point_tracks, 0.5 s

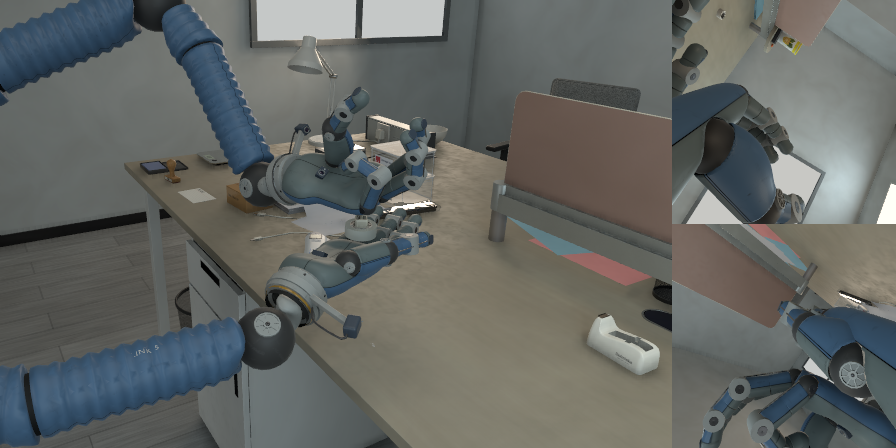R 69 -75 935, 29 -95 9, 42 21 88, 45, tips 92 165 119, 46 229 155, 8 245 162, -31 231 155. L 70 -150 862, 26 -51 -82, -83 -56 8, 64, tips 26 -30 198, 42 -120 200, 11 -119 199, -18 -65 107. Camera 625, 2 -93 -37
0: (356.7, 248.3, 0.924)
1: (371.3, 168.7, 0.907)
2: (386.2, 180.7, 0.964)
3: (0.092, 0.165, 0.119)
4: (0.046, 0.229, 0.155)
5: (0.008, 0.245, 0.162)
6: (-0.031, 0.231, 0.155)
10: (359.2, 167.6, 0.961)
11: (359.6, 103.4, 0.865)
12: (408.1, 135.0, 0.859)
13: (0.026, -0.030, 0.198)
14: (0.042, -0.120, 0.200)
15: (0.011, -0.119, 0.199)
16: (-0.018, -0.065, 0.107)

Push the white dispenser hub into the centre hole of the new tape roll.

0: (356.8, 248.3, 0.924)
1: (371.4, 168.7, 0.907)
2: (386.2, 180.6, 0.964)
5: (0.008, 0.245, 0.163)
10: (361.0, 174.8, 0.971)
11: (376.8, 100.2, 0.907)
12: (418.9, 134.3, 0.891)
13: (0.026, -0.029, 0.198)
15: (0.011, -0.120, 0.199)
16: (-0.018, -0.064, 0.107)
